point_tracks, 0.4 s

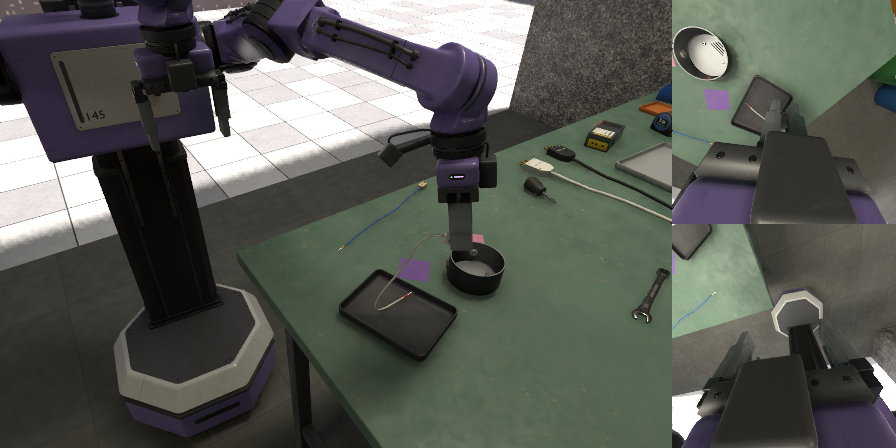R -221 -137 649, -1 80 60, -89 27 -38, 94. L 175 19 600, 15 90 41, -28 43 -86, 13. Camera 576, 1 -80 -60
0: (171.6, 49.3, 0.578)
1: (226.1, 125.1, 0.671)
2: (149.6, 139.7, 0.628)
10: (457.3, 153.8, 0.551)
11: (460.0, 242.4, 0.586)
12: (460.8, 231.5, 0.614)

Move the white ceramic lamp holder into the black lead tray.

0: (171.2, 49.1, 0.578)
1: (225.8, 125.0, 0.671)
2: (149.3, 139.6, 0.628)
10: (448.5, 197.3, 0.595)
11: (451.6, 274.7, 0.636)
12: (452.3, 267.6, 0.653)
